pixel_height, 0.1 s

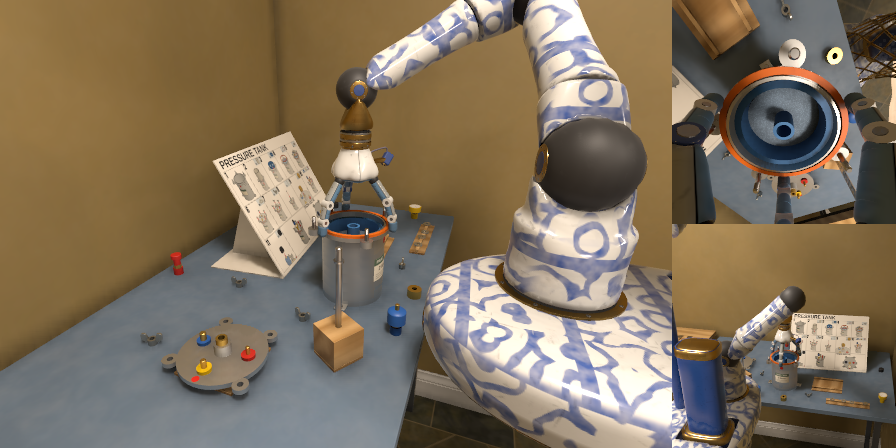R 36 289 723, 0 100 -1, 17 -1 -99, 142, tips 0 -80 146, 70 40 146, -68 39 147. Base. Camera 453, 0 38 93, 100 0 0

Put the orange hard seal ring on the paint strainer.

R352213178500500500500t500497501i502500501m499502501 B500500500
